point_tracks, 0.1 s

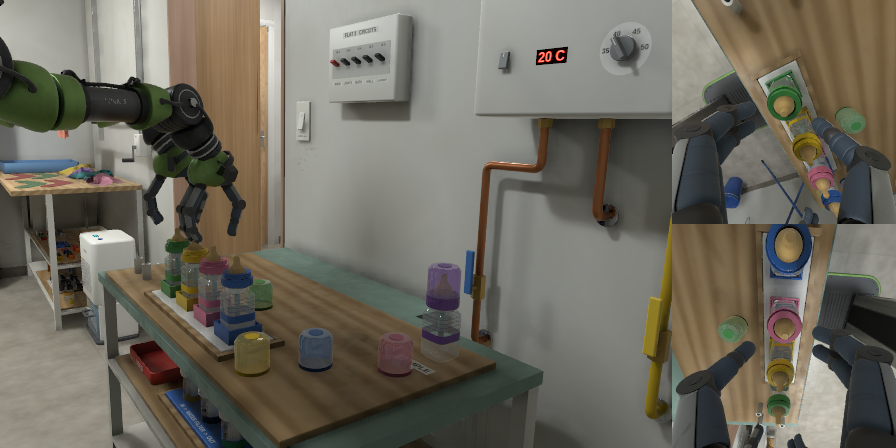R -232 13 1010, -2 98 18, -72 11 -69, 63, tips 0 -41 145, 12 39 147, -12 39 147. L -348 -17 1169, -2 98 18, 100 0 9, 62, tips 0 40 145, 12 -39 147, -12 -39 147. Base. Camera 400, 2 -98 -18
0: (210.9, 166.2, 0.988)
1: (230.9, 227.4, 1.038)
2: (192.6, 232.7, 0.981)
3: (0.000, -0.041, 0.145)
4: (0.012, 0.039, 0.147)
5: (-0.012, 0.039, 0.147)
10: (174.0, 160.1, 1.147)
11: (195.1, 215.3, 1.173)
12: (156.7, 215.1, 1.166)
13: (0.000, 0.040, 0.145)
14: (0.012, -0.039, 0.147)
15: (-0.012, -0.039, 0.147)
base: (0.000, 0.000, 0.000)

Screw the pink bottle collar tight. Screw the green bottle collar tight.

0: (210.9, 167.1, 0.988)
1: (230.5, 228.0, 1.040)
2: (193.1, 233.8, 0.980)
4: (0.012, 0.038, 0.147)
5: (-0.012, 0.040, 0.147)
10: (174.1, 160.1, 1.147)
11: (195.2, 215.3, 1.173)
12: (156.6, 215.1, 1.166)
